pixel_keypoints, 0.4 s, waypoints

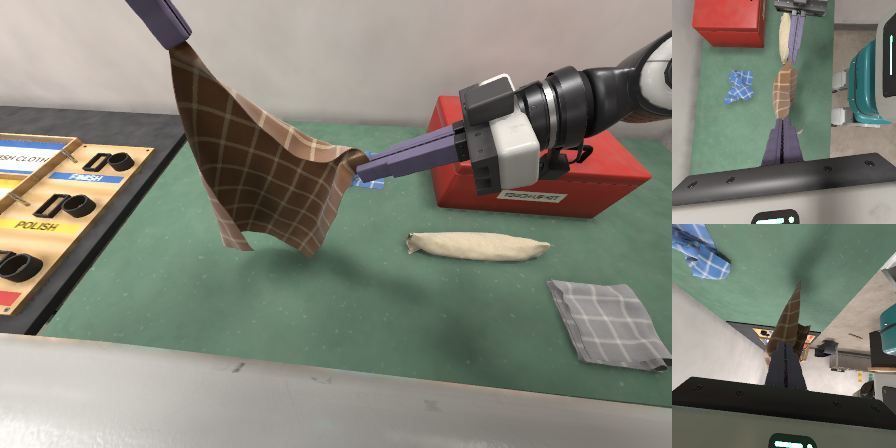R 44 -74 319, -83 15 53, -21 80 -56, 2. L -152 -179 214, 33 52 79, 10 81 -58, 2. Base. Head 6 54. Camera 1269, 0 -58 -81

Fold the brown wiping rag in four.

R642326375536401425536416430 L116061576308240521316230509 B500500500
